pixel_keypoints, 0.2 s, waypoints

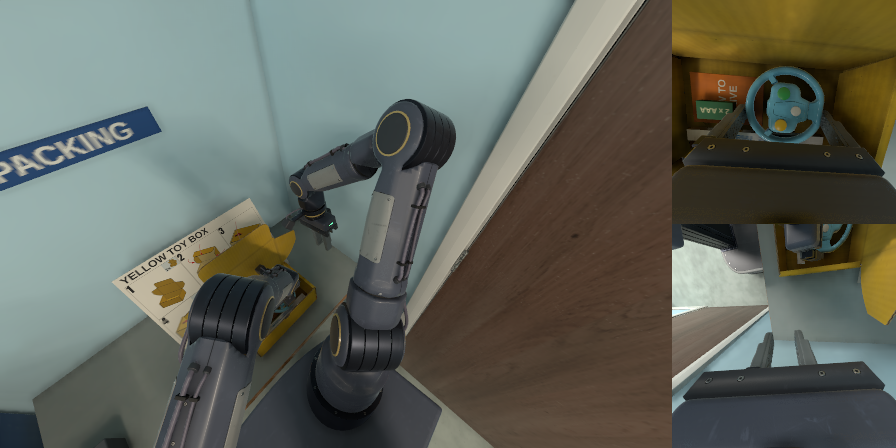R -38 60 749, 16 75 65, -74 -35 58, 30. L -187 260 832, -20 49 85, 65 -58 49, 104. Base. Camera 827, 0 -66 -75

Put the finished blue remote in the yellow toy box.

R479483500 L446597501459591504430633498 B500500500
